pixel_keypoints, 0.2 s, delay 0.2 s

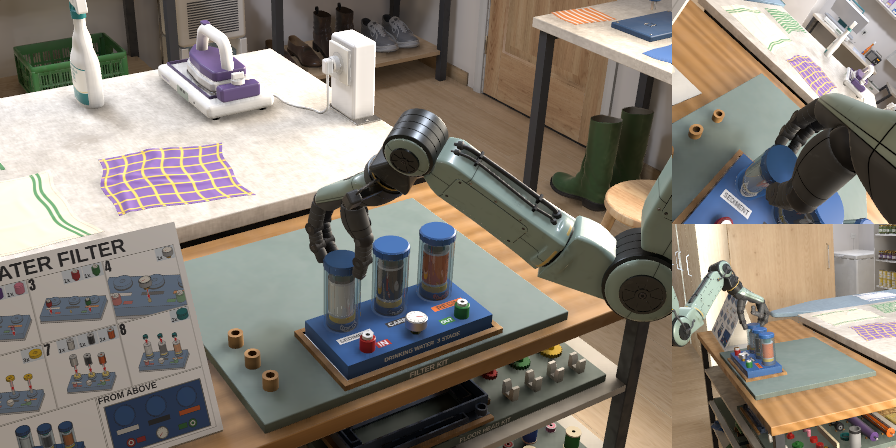R 9 52 1442, -1 87 49, -63 -39 67, 49, tips 16 21 149, 32 89 150, 8 91 150, -13 51 68. Base. Camera 927, 0 -87 -49

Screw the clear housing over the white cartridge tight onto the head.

R506443500521565499491534501t500499500i500501500m500501500r500499501 B500500500
